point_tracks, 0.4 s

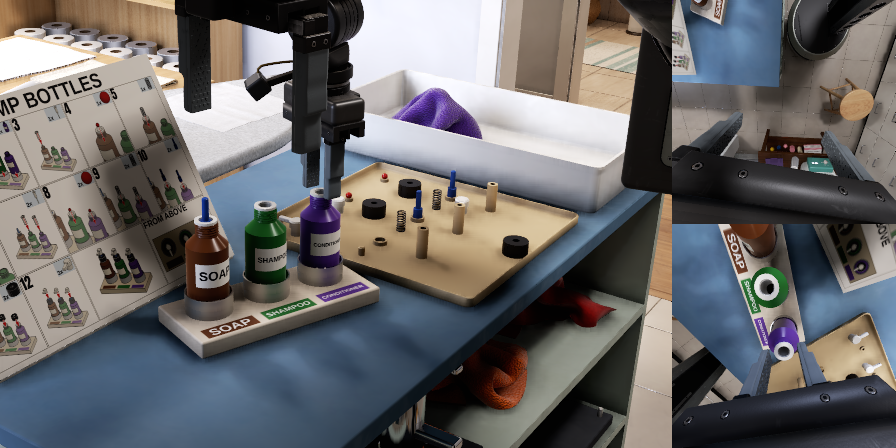R -18 -51 1342, -3 91 40, -57 -34 74, 36. L -63 -80 785, -3 91 40, 71 30 -64, 110. Base. Camera 650, 3 -91 -40
0: (322.6, 89.0, 1.293)
1: (333.5, 189.0, 1.321)
2: (308.0, 174.8, 1.363)
10: (247.9, -54.4, 0.737)
11: (310.0, 135.3, 0.744)
12: (192.8, 92.6, 0.827)
base: (0.000, 0.000, 0.000)

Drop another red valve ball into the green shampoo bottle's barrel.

0: (328.6, 58.1, 1.333)
1: (338.2, 155.9, 1.360)
2: (314.8, 142.7, 1.403)
10: (247.9, -54.6, 0.737)
11: (310.1, 135.1, 0.744)
12: (192.8, 92.5, 0.827)
